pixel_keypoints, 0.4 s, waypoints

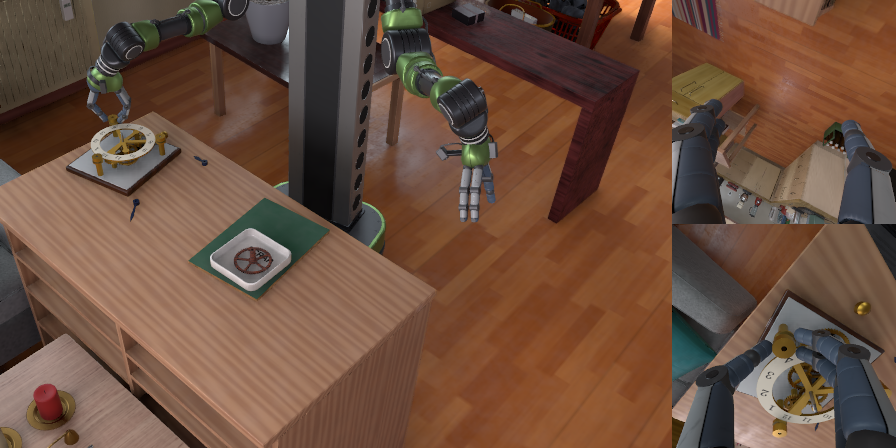R -611 -295 2067, -3 74 67, 99 -6 11, 24, tips 0 -21 145, 12 20 147, -12 20 147. L 303 -39 1585, 11 96 25, 47 -28 84, 126, tips 0 75 145, 12 -74 147, -12 -74 147. Base. Camera 2073, 4 -74 -67

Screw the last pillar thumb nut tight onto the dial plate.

R269281500271340498281335501t500510496i500492497m500492497 L639387500653458500631484500 B500500500
